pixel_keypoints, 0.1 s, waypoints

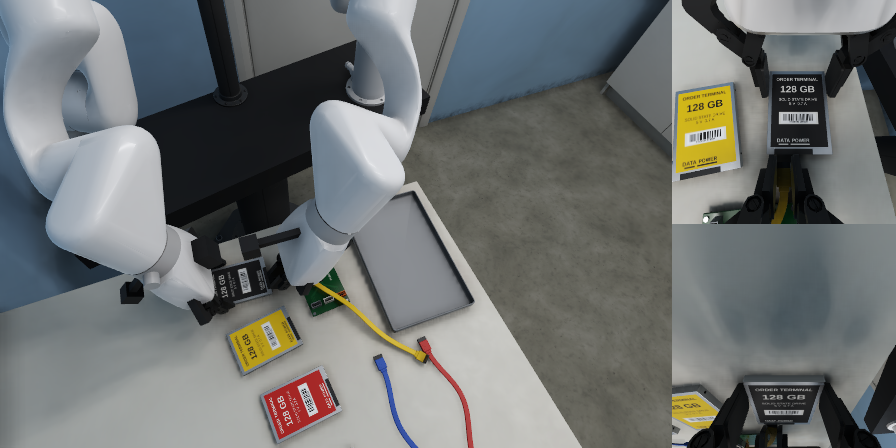R -193 97 654, 27 40 88, -31 -83 47, 69. L -87 82 662, -52 56 65, -31 -83 47, 15. Camera 645, 5 -51 -86

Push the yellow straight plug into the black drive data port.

R333554498385621502376556495 L484513501445557502451589498
